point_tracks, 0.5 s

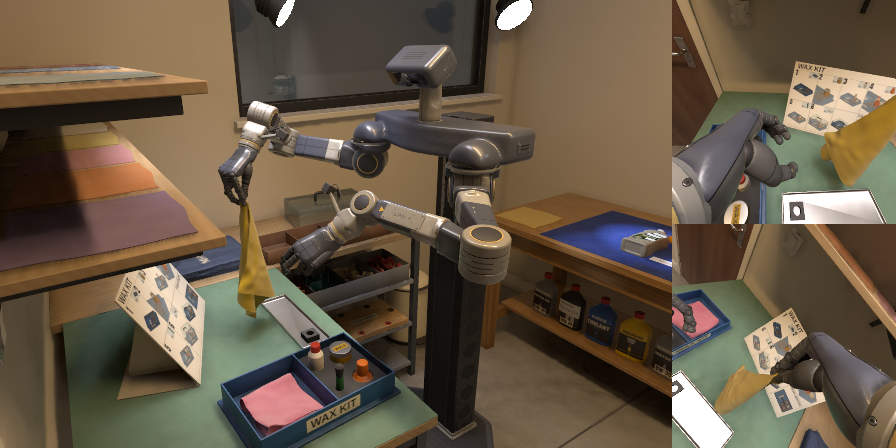R -252 -63 1258, 3 94 35, -64 29 -71, 0, tips 15 43 125, 27 49 125, 5 50 126, -10 43 56, -22 41 51. L -103 100 1174, -44 57 70, 70 -27 66, 36, tips 15 -21 124, 24 -72 126, 6 -73 125, -10 -40 66, -21 -39 60. Base. Camera 1576, -3 -94 -35
0: (235.7, 155.0, 1.216)
1: (243.3, 198.5, 1.265)
2: (237.5, 200.4, 1.251)
3: (0.015, 0.043, 0.125)
4: (0.027, 0.049, 0.125)
5: (0.005, 0.050, 0.126)
6: (-0.010, 0.043, 0.056)
7: (-0.022, 0.041, 0.051)
10: (313.0, 236.8, 1.091)
11: (301.9, 259.7, 1.193)
12: (284.8, 267.1, 1.156)
13: (0.015, -0.021, 0.124)
14: (0.024, -0.072, 0.126)
15: (0.006, -0.073, 0.125)
16: (-0.010, -0.040, 0.066)
17: (-0.021, -0.039, 0.060)
base: (0.000, 0.000, 0.000)

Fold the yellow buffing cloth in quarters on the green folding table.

0: (235.8, 155.0, 1.216)
1: (243.4, 198.4, 1.265)
2: (237.6, 200.3, 1.251)
3: (0.018, 0.074, 0.112)
4: (0.019, 0.035, 0.119)
5: (0.005, 0.036, 0.118)
7: (-0.021, 0.041, 0.051)
10: (313.1, 236.9, 1.091)
11: (302.0, 259.7, 1.193)
12: (284.8, 267.1, 1.156)
13: (0.015, -0.020, 0.124)
14: (0.024, -0.073, 0.125)
17: (-0.021, -0.039, 0.059)
